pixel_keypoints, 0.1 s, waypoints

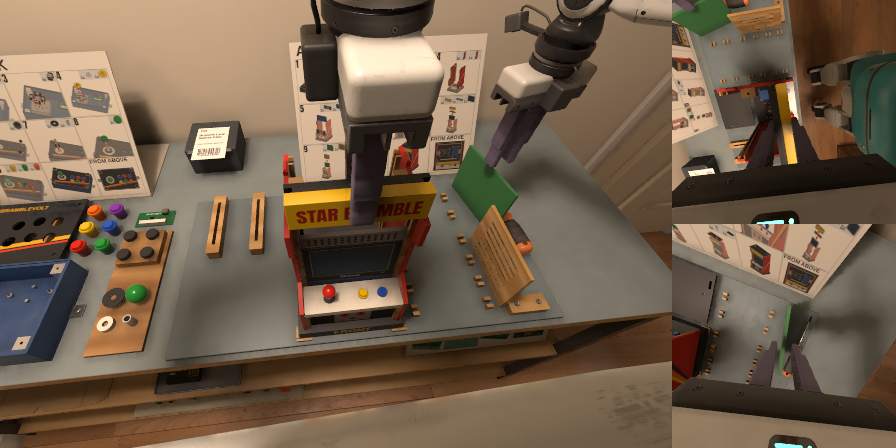R 306 -126 562, 0 59 81, 95 -26 19, 26. L 24 -25 312, 1 59 81, 10 80 -59, 27. Base. Head -8 54. Camera 546, 0 -59 -81

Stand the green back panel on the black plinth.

R696308498652402499673393499 L532324554523486564520464512 B500500500 E497499
